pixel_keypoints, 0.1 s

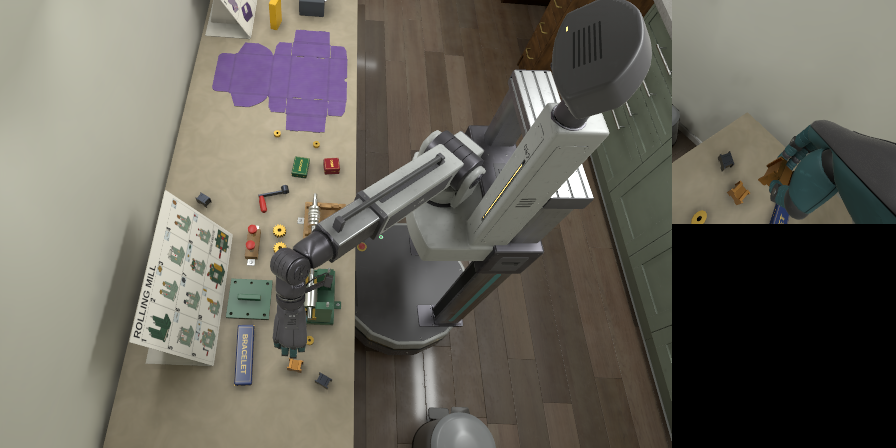R -94 284 1121, -7 47 88, 5 88 -47, 22, tips 15 30 121, 21 68 123, 4 67 123, -12 66 119, -27 65 108. Base. Camera 1370, 6 -47 -88

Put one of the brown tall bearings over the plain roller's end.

R461652499461663496461680503t500518493i500490497m500491497r500499500l500500500 B498495500
